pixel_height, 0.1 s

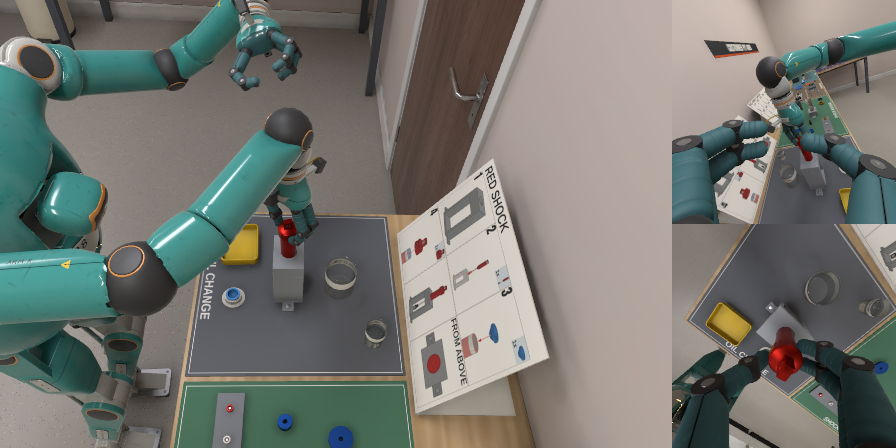R -34 765 591, -1 100 0, 75 1 -66, 28, tips 0 -23 145, 12 22 146, -12 23 146. L -79 576 772, 23 13 -96, -89 43 -15, 31, tips 0 25 130, 12 -24 130, -12 -24 130. Base. Camera 972, 6 78 62, 100 -7 0

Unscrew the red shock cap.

R286227208500440500485t500515495i500488497m500487496 L267079396500500500501t500500500i500500499m500500499 B500500500
